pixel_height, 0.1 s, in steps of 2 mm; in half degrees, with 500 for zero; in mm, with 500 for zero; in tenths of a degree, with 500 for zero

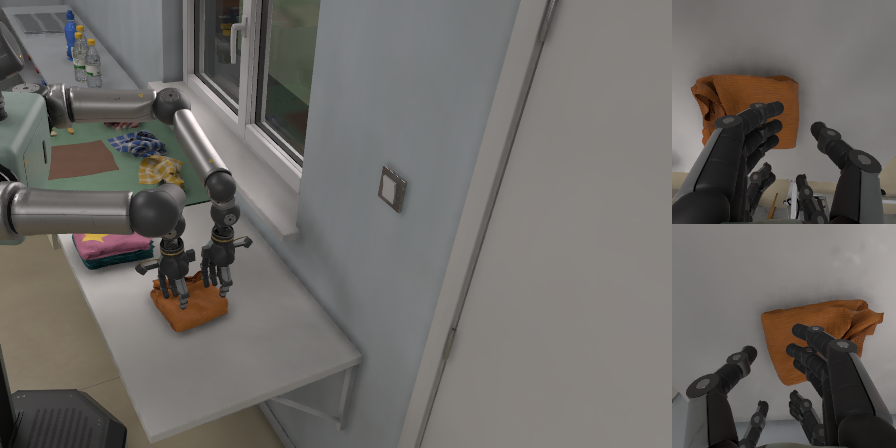R -284 1178 1354, 6 100 5, -54 -1 84, 33, tips 0 -41 145, 23 18 150, 0 10 147, -23 18 150. L -187 1176 1414, -7 100 -3, 55 1 -84, 33, tips 0 41 145, 23 -10 147, 0 -9 147, -23 -12 148. Base. Camera 2049, 7 55 83, 99 -12 0

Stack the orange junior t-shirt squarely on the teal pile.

R177296431501498500499t500500500i500492497m500500500r500493497 L216285432501499501501t500500500i500500500m500500500r500502499 B500500500
